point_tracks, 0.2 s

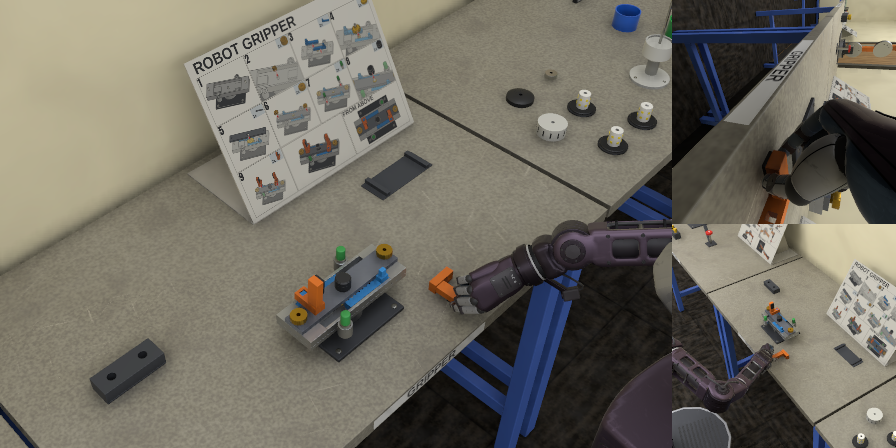R 200 120 1358, -52 17 84, -68 50 -53, 7, tips 13 25 104, 13 53 105, 6 37 55, -8 34 51, -18 33 45. Base. Camera 1046, 0 -72 -70
0: (512.1, 290.7, 1.257)
1: (465.1, 293.8, 1.365)
2: (454.9, 303.1, 1.351)
3: (0.013, 0.025, 0.104)
4: (0.013, 0.053, 0.105)
5: (0.006, 0.037, 0.055)
6: (-0.008, 0.034, 0.051)
7: (-0.018, 0.033, 0.045)
base: (0.000, 0.000, 0.000)

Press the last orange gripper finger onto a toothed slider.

0: (514.3, 280.8, 1.242)
1: (465.3, 285.8, 1.348)
2: (457.6, 292.7, 1.337)
3: (0.014, 0.038, 0.101)
4: (0.015, 0.041, 0.102)
5: (0.006, 0.037, 0.053)
6: (-0.008, 0.034, 0.049)
7: (-0.017, 0.033, 0.045)
